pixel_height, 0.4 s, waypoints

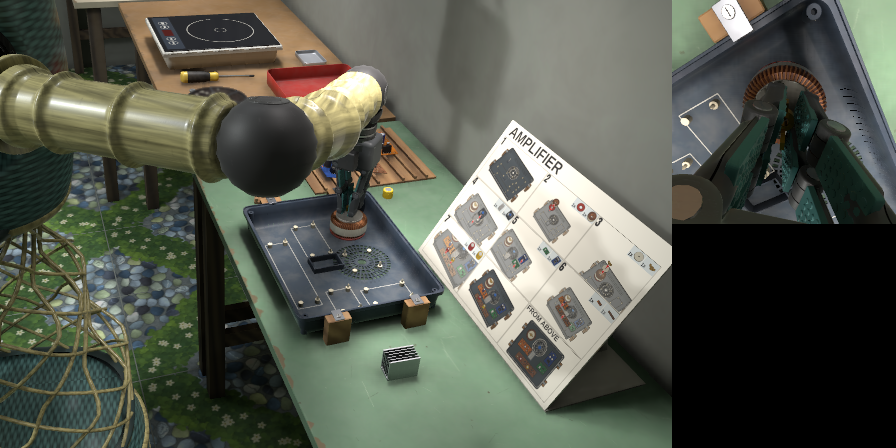R 87 750 1205, -1 100 1, 91 1 -42, 10. Base. Camera 822, 4 55 83, 100 -8 0

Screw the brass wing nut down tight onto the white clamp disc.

R350203068500500500491 B500500500
